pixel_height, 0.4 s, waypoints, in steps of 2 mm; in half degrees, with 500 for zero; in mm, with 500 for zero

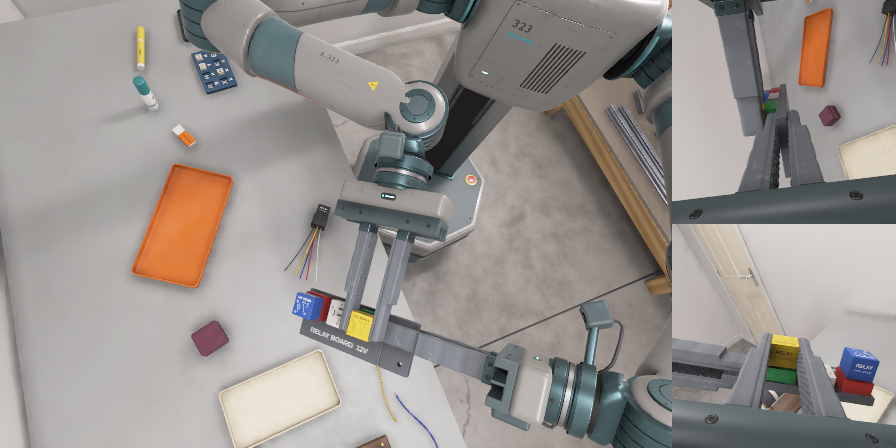R 79 471 32, -24 25 -94, -82 47 33, 27. L 121 485 23, -80 49 34, 55 82 11, 10. Camera 1701, 9 95 31, 100 -10 0

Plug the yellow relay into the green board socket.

R365324612505496495473 L392332612501499505490
